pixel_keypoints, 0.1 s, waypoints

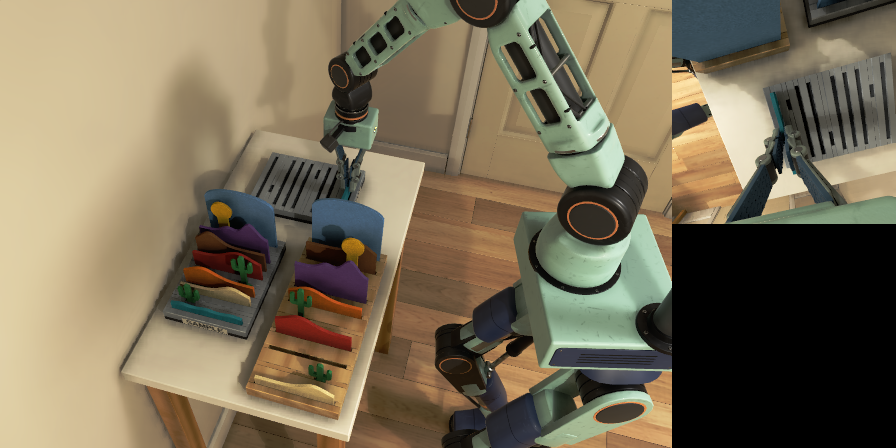R 27 -91 1338, -1 66 75, -96 -21 17, 5. Base. Camera 1823, 0 -65 -76

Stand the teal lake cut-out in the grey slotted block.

R513376507515441507507439506 B500500500
